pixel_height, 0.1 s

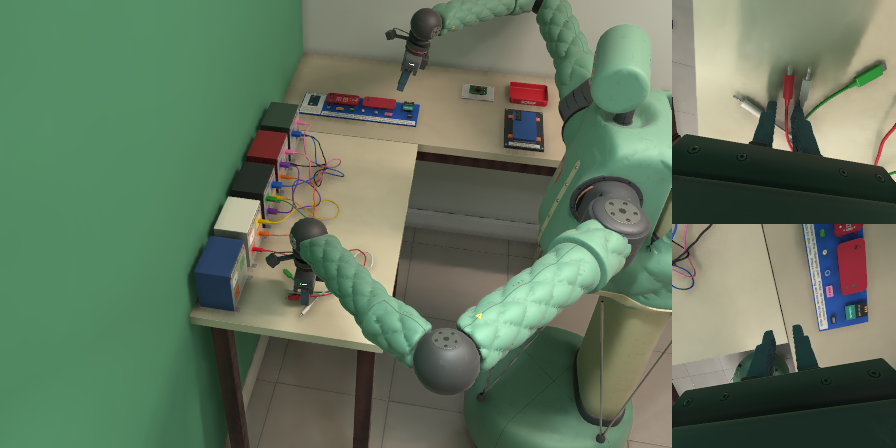R 208 1165 1872, -26 97 5, 19 0 98, 23. L -61 1352 1191, -5 100 1, 14 0 99, 20. Base. Camera 1366, 1 68 73, 100 -1 0

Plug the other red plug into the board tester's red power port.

R401083201 L306293014499511501501 B500500500
